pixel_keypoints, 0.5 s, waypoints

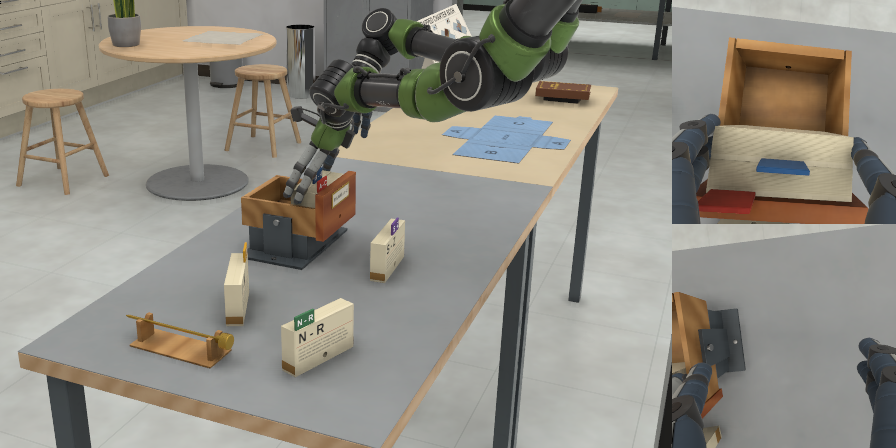R 19 -176 1847, -22 86 46, 43 -34 84, 126, tips 0 -79 144, 12 77 145, -12 78 144. L -49 -81 1683, -36 79 50, 41 -35 84, 122, tips 0 70 145, 12 -68 147, -12 -69 147. Base. Camera 691, 0 -93 -37

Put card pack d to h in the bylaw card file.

R521294500493387500522360500t500500500i500500500m500500500 L496356499489418501456454498t500509498i500491498m500491498 B500500500
